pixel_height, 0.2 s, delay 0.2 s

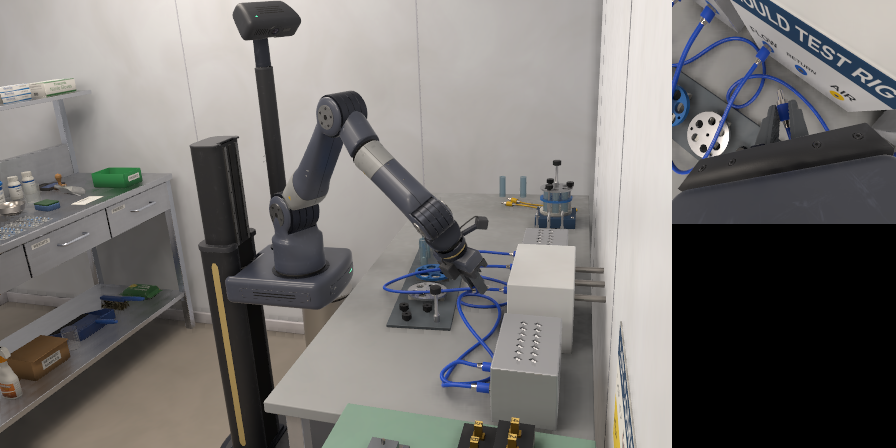R 270 594 1269, 47 84 26, 52 -2 -85, 16. Base. Camera 692, -3 31 95, 100 9 0

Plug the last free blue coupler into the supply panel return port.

R482280105498535497484 B500500500
